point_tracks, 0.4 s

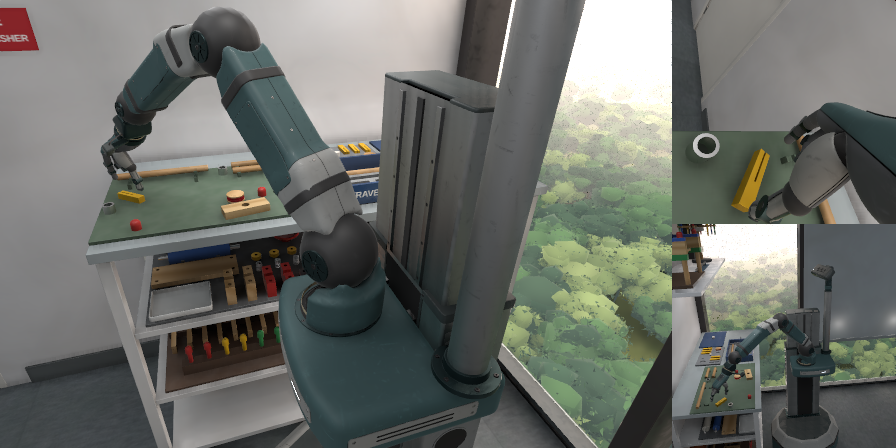R -518 -108 1007, 0 79 61, -85 -32 41, 54, tips 15 0 124, 15 95 125, 7 43 74. Base. Camera 460, 1 -87 -49
0: (108.9, 134.4, 0.933)
1: (135.2, 183.5, 0.991)
2: (115.8, 175.3, 1.022)
3: (0.015, 0.000, 0.124)
4: (0.015, 0.095, 0.125)
5: (0.007, 0.043, 0.074)
base: (0.000, 0.000, 0.000)

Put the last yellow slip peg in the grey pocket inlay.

0: (103.9, 136.4, 0.929)
1: (134.2, 184.5, 0.986)
2: (113.6, 178.7, 1.016)
3: (0.015, -0.001, 0.124)
